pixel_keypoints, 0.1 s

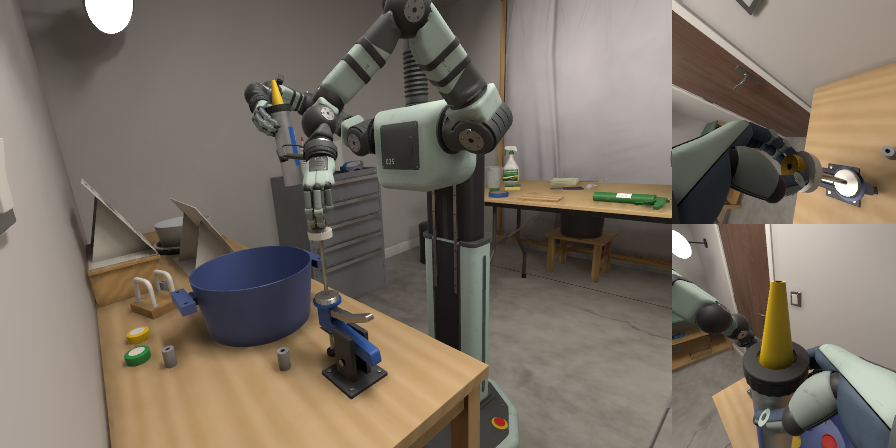R -142 -257 880, 75 63 -18, -43 27 -86, 46, tips 13 9 104, 17 67 105, 3 68 105, -11 64 102. L -32 -5 615, 11 96 24, 5 -25 97, 19, tips 16 -23 104, 20 -54 105, 5 -54 105, -8 -34 51. Base. Camera 433, -10 -97 -24

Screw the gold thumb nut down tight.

R413315499450353492439353507t502523496i499488498m500491498r500497500 L473397500486493486478498515t498479493i499509497m500509496r500500498 B500500500
